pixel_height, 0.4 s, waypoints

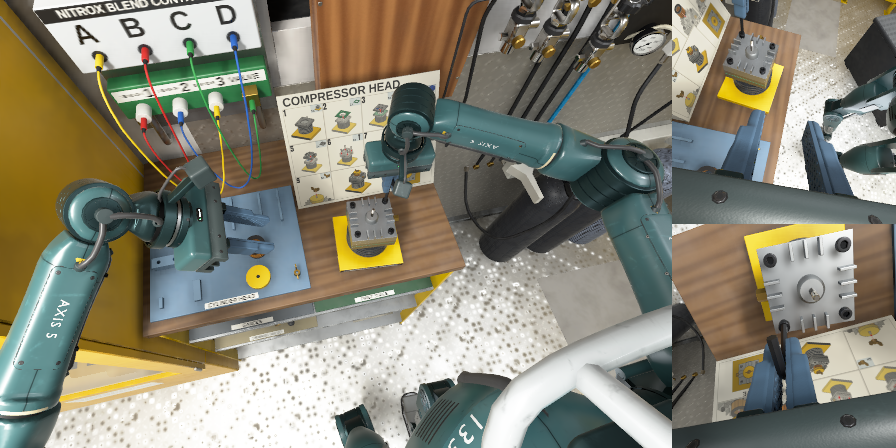R 107 599 364, -1 100 2, -99 0 -16, 5. L -108 479 208, 69 71 17, 24 1 -97, 34. Base. Camera 807, 0 91 42, 100 0 0

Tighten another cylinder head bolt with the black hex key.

R388183205500500499495 L261233328 B500500500
